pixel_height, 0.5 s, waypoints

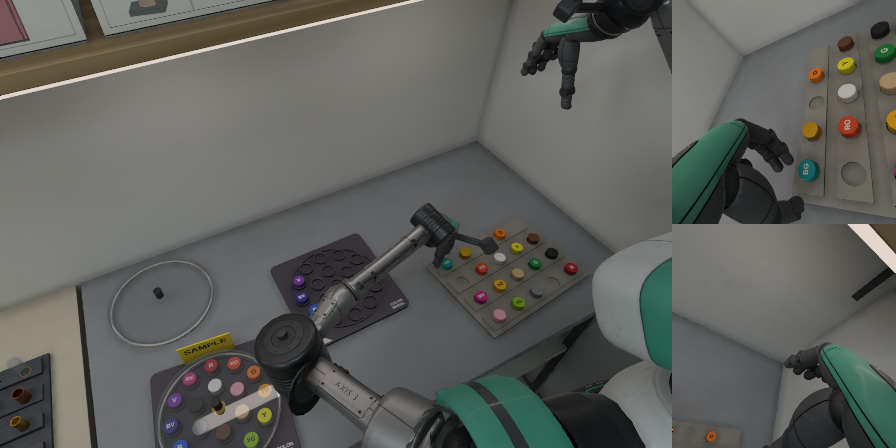R 355 397 689, 0 100 0, -24 0 97, 96, tips 15 -12 123, 21 106 124, 4 106 125, -13 107 122, -28 104 102. L 212 762 604, -1 100 0, -44 -1 -90, 34, tips 15 -22 124, 23 -71 125, 6 -72 125, -10 -40 66, -21 -39 59. Base. Camera 821, -2 73 68, 100 3 0

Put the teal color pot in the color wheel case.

R545083424 L448256049500500500501t501499500i500500500m500501500r500500500l500500500 B500500500
